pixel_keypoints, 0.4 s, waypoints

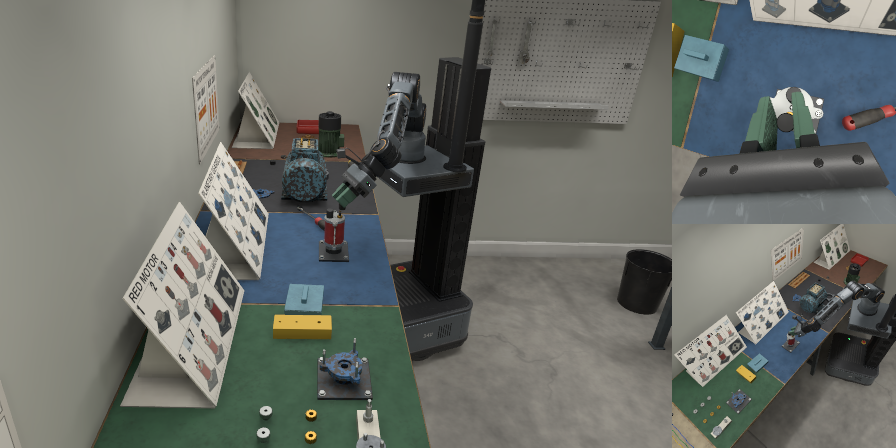R 14 -74 1613, -71 71 4, -38 -43 82, 20. Base. Camera 840, 4 -89 -45

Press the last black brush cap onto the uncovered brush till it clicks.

R530419499503464504500460494 B500500500
